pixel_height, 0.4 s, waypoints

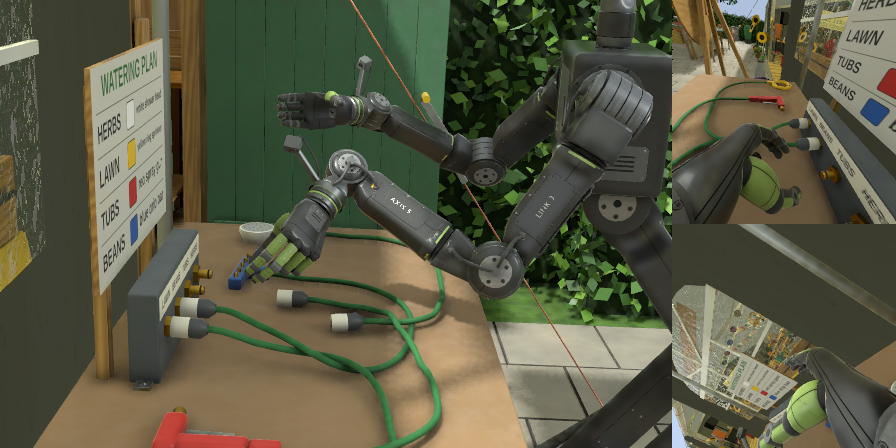R -40 290 1825, -14 -16 -98, -99 3 14, 96, tips 15 -12 123, 21 106 124, 4 106 125, -13 107 122, -28 104 102. L -112 484 1388, -71 71 -6, -8 0 100, 48, tips 15 -15 124, 23 -78 125, 6 -78 125, -10 -40 66, -21 -39 59. Camera 600, 1 28 96, 100 -3 0

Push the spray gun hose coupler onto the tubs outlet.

R310101310500500500500 L295251113500510506501t500500500i500500500m500500500r500500500l500500500
